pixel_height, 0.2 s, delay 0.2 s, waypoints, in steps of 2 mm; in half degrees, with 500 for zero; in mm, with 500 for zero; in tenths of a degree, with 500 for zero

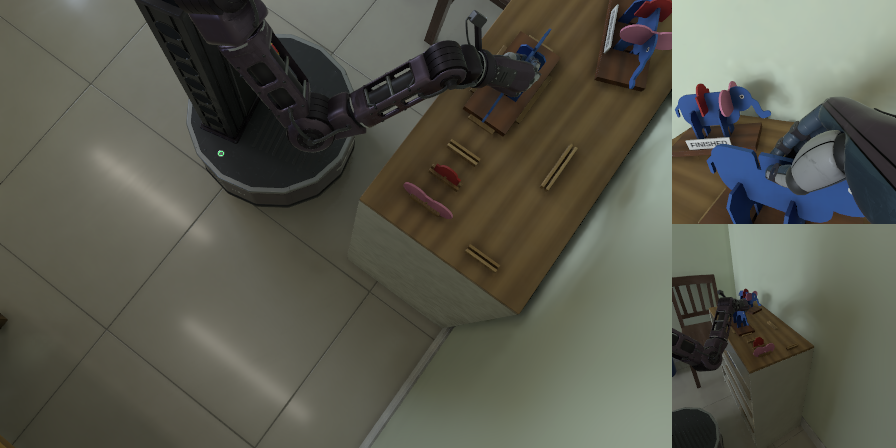R 365 1008 519, 50 65 57, 82 -14 -55, 1, tips 13 31 104, 17 45 105, 3 44 105, -11 43 102, -23 41 91. Base. Camera 1948, 1 98 21, 100 -1 0

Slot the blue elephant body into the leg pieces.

R525063465501500501499t500505499i500498499m500499500r500500500l499500500 B500500500
